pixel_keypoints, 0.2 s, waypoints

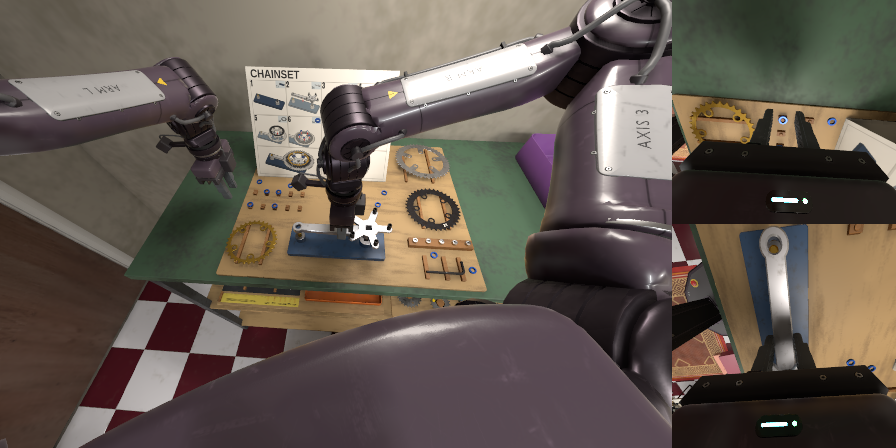R 15 12 542, 0 56 83, 7 -82 56, 26. L -292 -95 613, 0 56 83, 6 -82 56, 30. Base. Camera 1387, 0 -56 -83

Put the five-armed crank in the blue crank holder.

R506457500504512514505501487 L373393500396437500390457500 B500500500
